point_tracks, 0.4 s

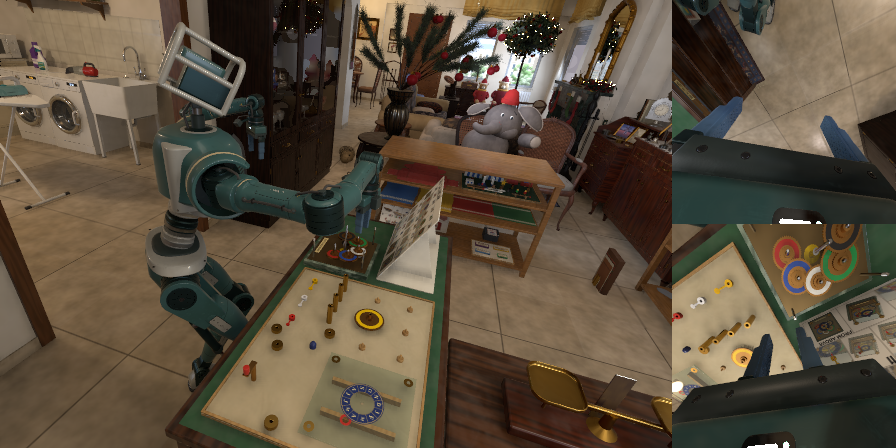R 82 8 1093, -8 87 49, 53 -38 76, 34. L -348 -312 1515, -9 88 47, -53 -44 72, 110. Base. Camera 714, 9 -88 -47
0: (365.6, 190.5, 1.035)
1: (356.9, 228.9, 1.073)
2: (364.9, 222.4, 1.113)
10: (254.6, 123.2, 1.459)
11: (249.8, 147.0, 1.562)
12: (260.7, 155.6, 1.468)
base: (0.000, 0.000, 0.000)

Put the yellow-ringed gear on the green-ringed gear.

0: (374.2, 205.4, 0.947)
1: (364.5, 246.7, 0.984)
2: (373.0, 239.0, 1.025)
10: (254.6, 123.2, 1.459)
11: (249.8, 146.9, 1.562)
12: (260.7, 155.6, 1.468)
